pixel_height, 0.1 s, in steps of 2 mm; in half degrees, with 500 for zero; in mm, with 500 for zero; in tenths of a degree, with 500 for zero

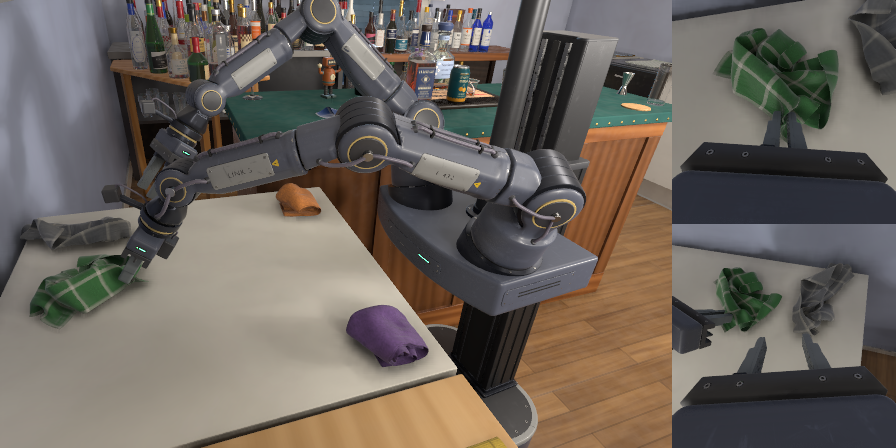R -375 399 833, -51 77 -40, -62 0 79, 51. L -364 492 659, -55 84 -2, -4 0 100, 9. Base. Camera 1301, 2 49 87, 100 -4 0

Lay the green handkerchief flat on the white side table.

R148187451 L130266412500500500499
